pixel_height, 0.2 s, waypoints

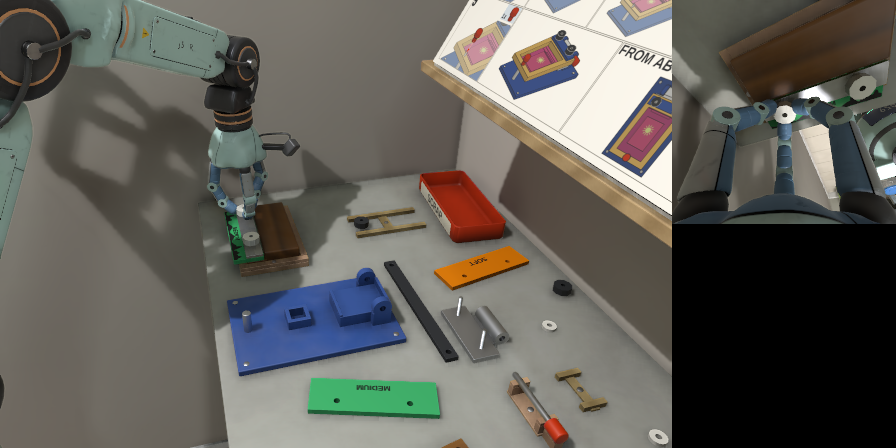R -160 473 810, 1 100 0, -59 0 -81, 20, tips 0 -18 146, 17 9 146, -15 9 146. Base. Camera 523, 0 53 85, 100 0 0

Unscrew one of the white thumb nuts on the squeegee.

R243206051500501500486t500501500i499500500m500499500 B500500500
